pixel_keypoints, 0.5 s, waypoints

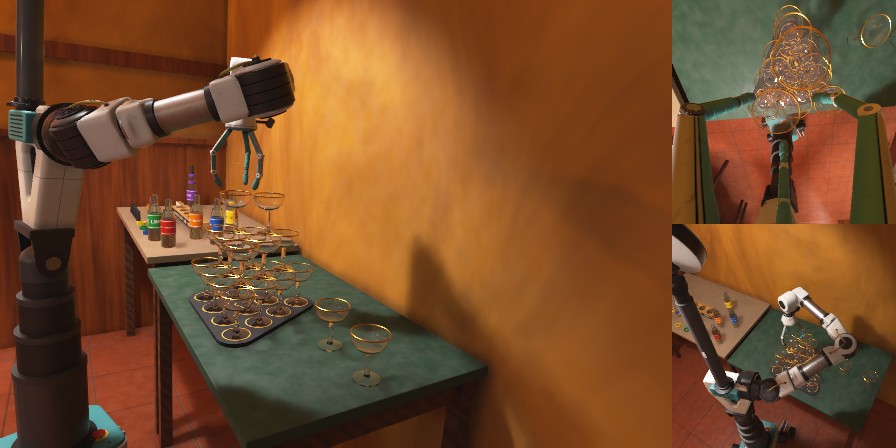R -266 -113 1233, -7 98 20, -7 20 -98, 96, tips 0 -55 199, 47 27 199, -47 27 199. Base. Camera 534, 7 -98 -20

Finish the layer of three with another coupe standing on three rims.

R442368438444435445435442432t500496500i503502500m497502500 B500500500
